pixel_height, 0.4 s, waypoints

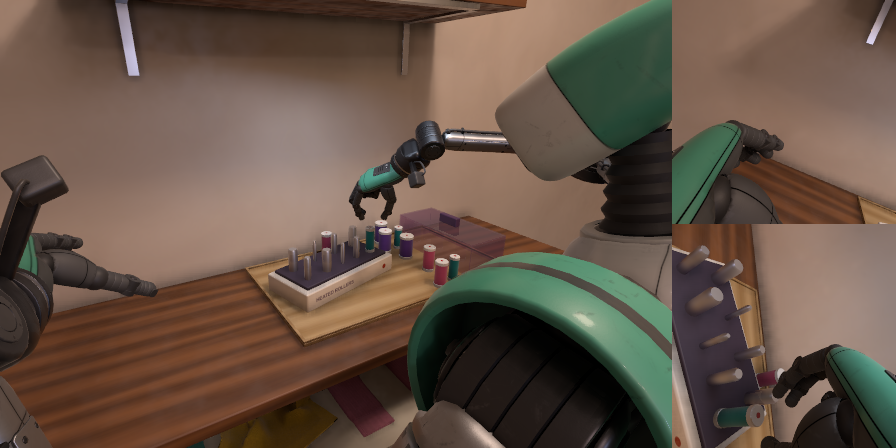R 84 297 861, 2 93 38, -98 -5 19, 35, tips 15 22 124, 24 72 125, 6 72 125, -10 41 65, -22 39 60. L -254 192 384, 26 48 84, 88 24 -41, 96, tips 15 12 123, 21 -106 124, 4 -106 125, -13 -107 122, -28 -104 102. Base. Camera 452, 0 35 94, 100 1 0

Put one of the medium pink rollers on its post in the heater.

R412217159488494498501t500500500i500500500m500501500r500500500l500500500 L105266260 B500500500
